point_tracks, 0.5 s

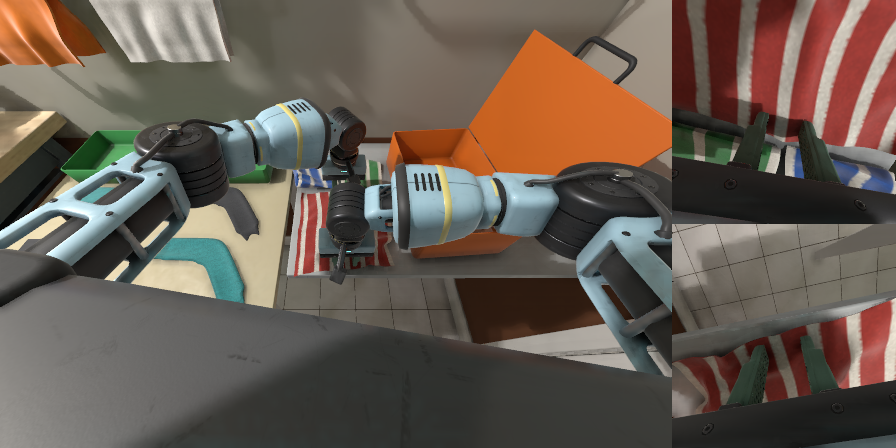R 22 90 544, 1 53 85, -100 3 0, 35. L 20 -94 662, 0 54 84, -100 2 -1, 33. Base. Head 9 57. Camera 1302, 0 -54 -84
0: (345.8, 236.0, 0.442)
1: (355.6, 259.7, 0.544)
2: (333.0, 260.3, 0.543)
10: (342.9, 159.7, 0.561)
11: (332.9, 191.4, 0.661)
12: (350.8, 191.1, 0.662)
base: (0.000, 0.000, 0.000)
head: (0.160, 0.999)

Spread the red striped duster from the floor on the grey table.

0: (345.7, 237.3, 0.446)
1: (355.4, 260.6, 0.548)
2: (333.0, 261.1, 0.548)
10: (342.8, 161.3, 0.565)
11: (332.9, 192.5, 0.666)
12: (350.6, 192.2, 0.666)
head: (0.160, 0.998)
